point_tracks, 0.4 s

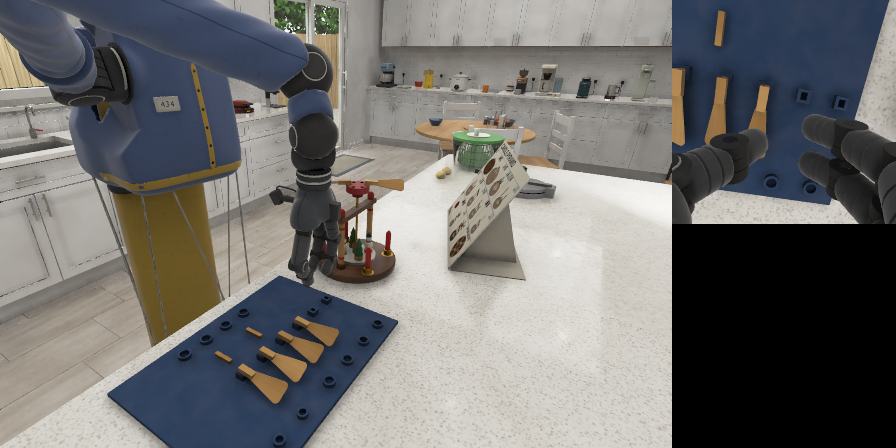R -43 89 737, -3 88 48, 42 -42 80, 24, tips 0 -24 177, 15 23 178, -15 23 178. Base. Camera 530, 0 -91 -42
0: (312.9, 213.6, 0.680)
1: (307.4, 274.9, 0.720)
2: (318.1, 263.1, 0.755)
3: (0.000, -0.024, 0.177)
4: (0.015, 0.023, 0.178)
5: (-0.015, 0.023, 0.178)
base: (0.000, 0.000, 0.000)

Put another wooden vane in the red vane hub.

0: (307.1, 255.5, 0.693)
1: (301.7, 313.5, 0.733)
2: (312.8, 300.5, 0.767)
